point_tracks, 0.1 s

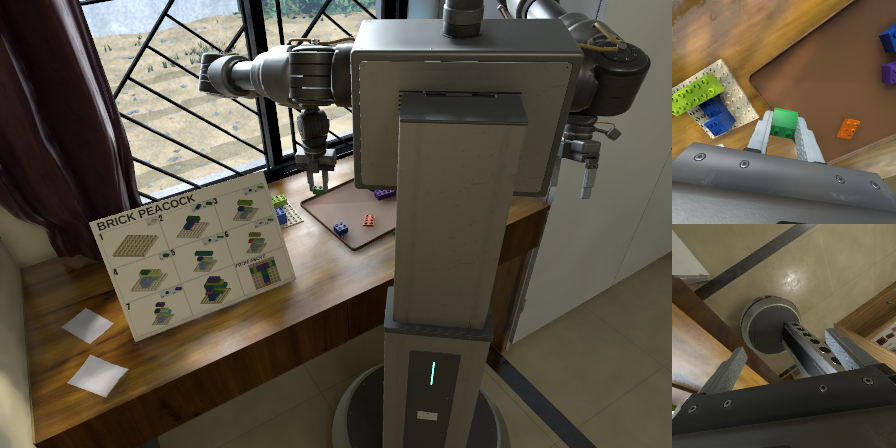R 573 -90 1197, -1 95 32, 22 31 -93, 110. L -52 -112 1464, 5 78 63, 98 7 -17, 31. Base. Camera 924, -5 -78 -63
0: (576.1, 137.6, 1.159)
1: (551.2, 180.5, 1.257)
2: (586.1, 193.3, 1.137)
10: (314.5, 151.2, 1.388)
11: (326.0, 186.4, 1.459)
12: (309.5, 185.5, 1.468)
base: (0.000, 0.000, 0.000)

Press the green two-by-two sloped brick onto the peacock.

10: (303.5, 152.4, 1.386)
11: (310.6, 186.9, 1.461)
12: (303.9, 187.2, 1.462)
